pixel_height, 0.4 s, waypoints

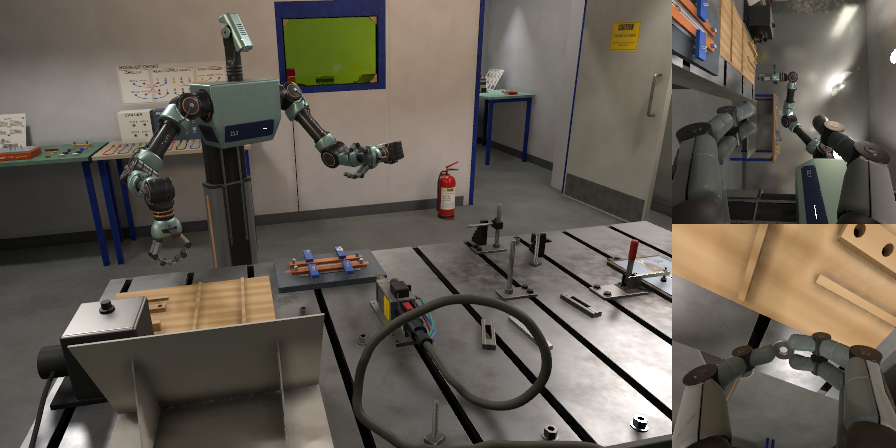R -528 616 1400, 0 100 1, -77 1 -64, 13, tips 0 -17 130, 12 12 130, -12 12 130. L 30 413 1787, -79 4 -62, -7 -100 3, 64, tips 0 41 146, 12 -40 147, -12 -40 147. Base. Camera 707, -1 34 94, 100 4 0

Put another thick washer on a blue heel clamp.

R221254091502485498487t500503498i500498499m500497499 L347162295500500500499t500499500i500500500m500500500 B500500500
